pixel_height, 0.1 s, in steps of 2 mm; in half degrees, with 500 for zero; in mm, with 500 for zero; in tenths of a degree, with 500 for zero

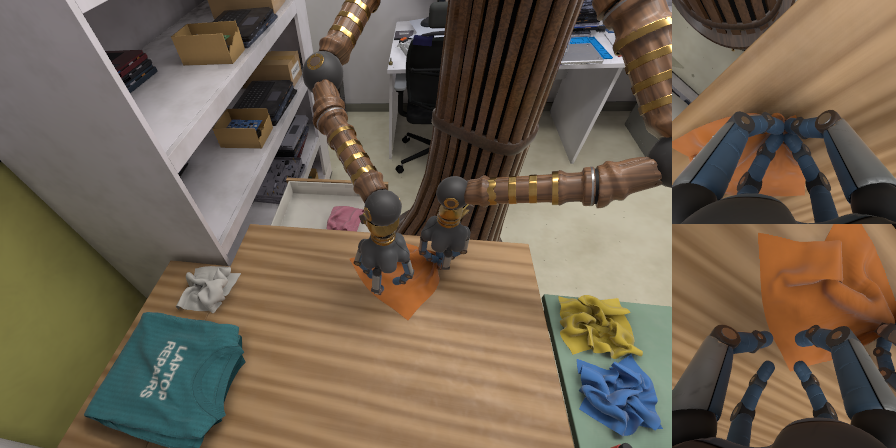R 42 830 528, 0 100 0, 93 0 -36, 51, tips 0 -35 179, 35 0 179, 0 35 179, -34 0 178. L 224 888 617, 0 100 0, 100 0 -5, 7, tips 0 14 174, 12 0 173, 1 -13 173, -13 0 174. Base. Camera 1699, -8 74 66, 99 11 0

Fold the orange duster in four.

R385276433500495500499t500500500i500500500m500500500r500500500 L439256406500500500493t500482488i473500480m500527480r527501480 B500500500
